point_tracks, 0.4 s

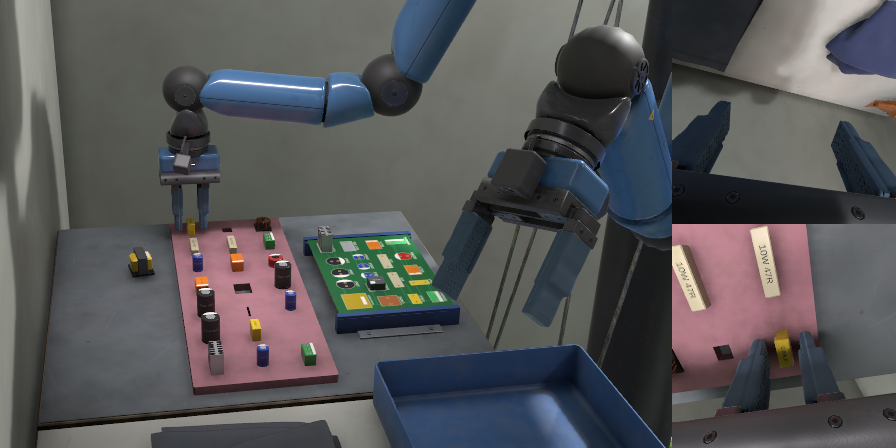R -239 -6 1629, -3 91 41, -98 6 -21, 29. L 131 58 825, -46 87 -19, 61 15 -78, 94. Base. Camera 700, 3 -91 -41
0: (187.7, 150.6, 1.580)
1: (204.7, 218.4, 1.634)
2: (174.8, 220.1, 1.624)
10: (551.5, 168.8, 0.847)
11: (544.8, 307.1, 0.780)
12: (444.7, 279.2, 0.869)
base: (0.000, 0.000, 0.000)

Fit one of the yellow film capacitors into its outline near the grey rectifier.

0: (187.7, 152.6, 1.581)
1: (198.5, 220.6, 1.633)
2: (180.8, 221.5, 1.627)
10: (551.8, 168.9, 0.847)
11: (544.9, 307.4, 0.780)
12: (444.8, 279.2, 0.869)
